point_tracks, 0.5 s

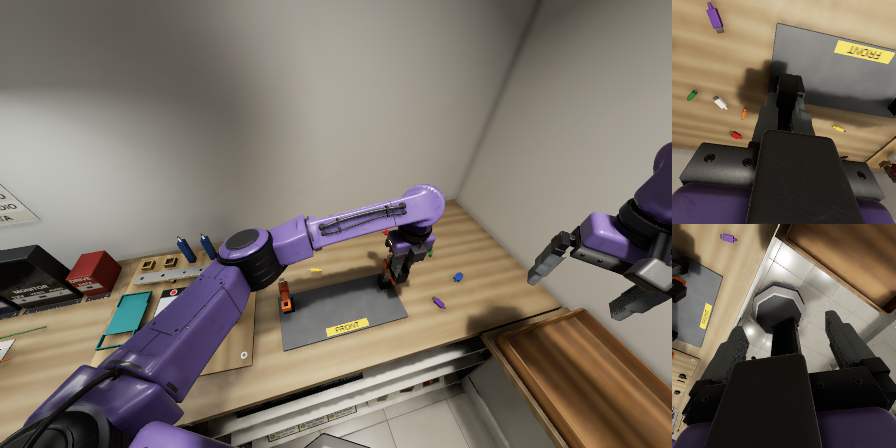R 363 101 367, 0 72 69, 84 38 -40, 94. L 167 107 621, -1 70 72, -96 18 -19, 18. Base. Camera 682, 0 -73 -69
0: (643.8, 234.9, 0.284)
1: (530.8, 272.3, 0.390)
2: (623.7, 309.0, 0.344)
10: (411.1, 233.8, 0.535)
11: (393.3, 266.4, 0.617)
12: (406.7, 263.2, 0.625)
base: (0.000, 0.000, 0.000)

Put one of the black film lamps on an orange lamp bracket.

0: (644.7, 235.2, 0.284)
1: (531.4, 272.4, 0.390)
2: (624.3, 309.2, 0.344)
10: (410.2, 238.0, 0.544)
11: (395.9, 268.8, 0.629)
12: (403.0, 267.1, 0.632)
